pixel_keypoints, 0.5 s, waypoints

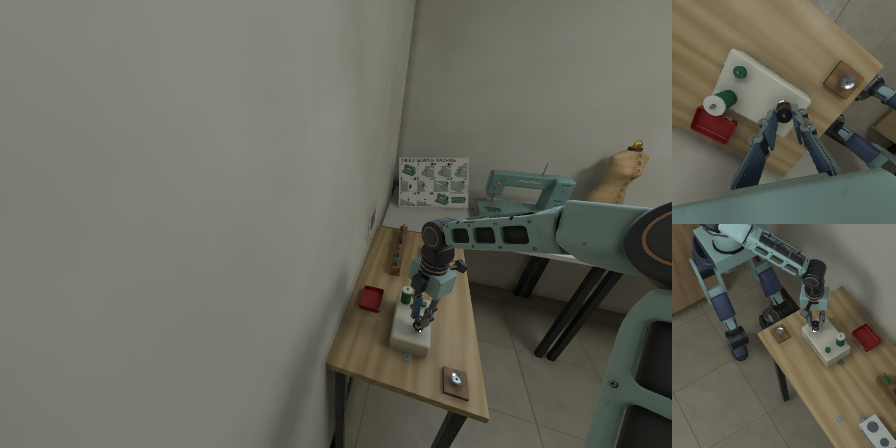R 239 260 704, 1 85 52, 49 45 -75, 25. Camera 703, 0 -86 -52

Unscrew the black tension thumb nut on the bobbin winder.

R591590501572630493593641510
